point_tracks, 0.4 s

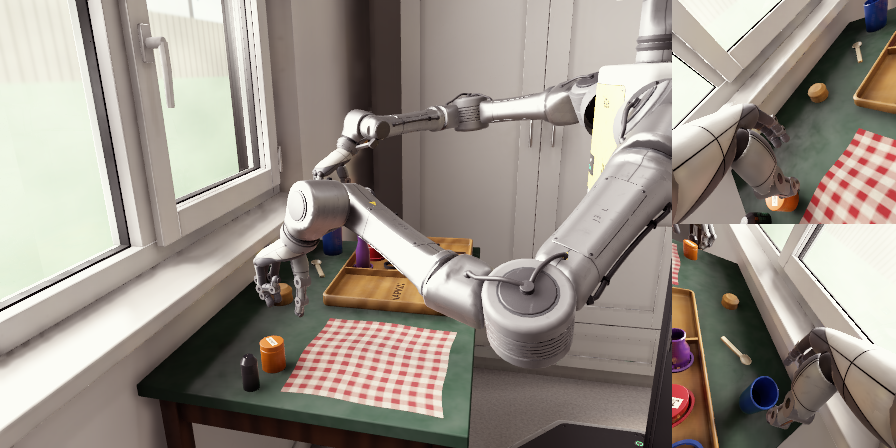R -12 -64 1393, 5 96 29, -91 16 -38, 48, tips 11 7 134, 16 95 136, 7 47 80, -11 44 71. L -91 144 908, 5 96 29, 75 16 -65, 56, tips 13 -15 134, 26 -87 135, 7 -87 135, -11 -43 71. Base. Camera 1242, -5 -96 -29
0: (328.3, 158.2, 1.359)
1: (341.5, 198.8, 1.406)
2: (319.4, 202.2, 1.381)
3: (0.011, 0.007, 0.134)
4: (0.016, 0.095, 0.136)
5: (0.007, 0.047, 0.080)
6: (-0.011, 0.044, 0.071)
10: (280.6, 239.7, 0.873)
11: (300.3, 307.1, 0.883)
12: (272.0, 296.2, 0.933)
13: (0.013, -0.015, 0.134)
14: (0.026, -0.087, 0.135)
15: (0.007, -0.087, 0.135)
16: (-0.011, -0.043, 0.071)
base: (0.000, 0.000, 0.000)

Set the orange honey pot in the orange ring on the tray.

0: (328.3, 158.2, 1.359)
1: (341.6, 198.7, 1.406)
2: (319.4, 202.2, 1.380)
3: (0.011, 0.006, 0.134)
5: (0.007, 0.047, 0.079)
6: (-0.011, 0.043, 0.071)
10: (263.4, 262.0, 0.826)
11: (286.0, 332.1, 0.838)
12: (254.0, 321.3, 0.882)
13: (0.013, -0.014, 0.134)
